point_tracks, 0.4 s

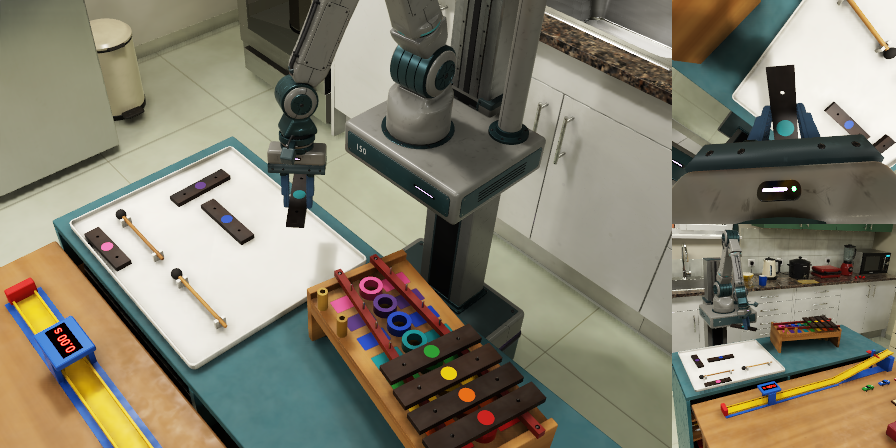R -76 -47 1534, -1 85 53, -100 -4 4, 35. Base. Camera 1181, 0 -73 -68
0: (296.2, 146.0, 1.470)
1: (310.7, 200.3, 1.533)
2: (283.5, 199.2, 1.535)
base: (0.000, 0.000, 0.000)

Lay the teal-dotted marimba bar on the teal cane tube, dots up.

0: (323.1, 165.5, 1.393)
1: (331.1, 223.3, 1.452)
2: (308.7, 218.4, 1.462)
